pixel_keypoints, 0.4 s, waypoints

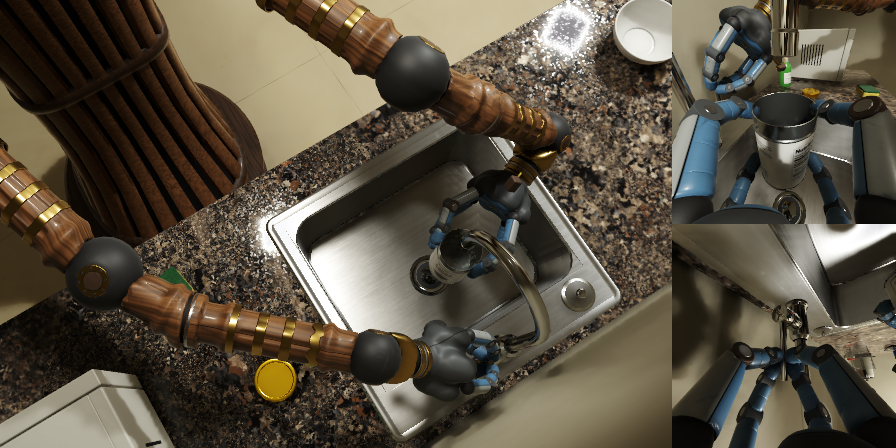R 263 242 1236, 73 16 66, 51 -77 -38, 8, tips 0 -15 177, 14 1 177, 2 13 179, -13 -4 179. L 227 56 1320, -61 79 -3, -62 -50 -60, 105, tips 0 64 179, 60 -2 178, 2 -61 179, -62 2 179. Camera 2300, 1 -24 -97

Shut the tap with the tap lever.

R605701502645717499655696499t500497499i503500499m500503500r497500499 L676429508627490509657527504t500494499i491509498m491511498r511491498
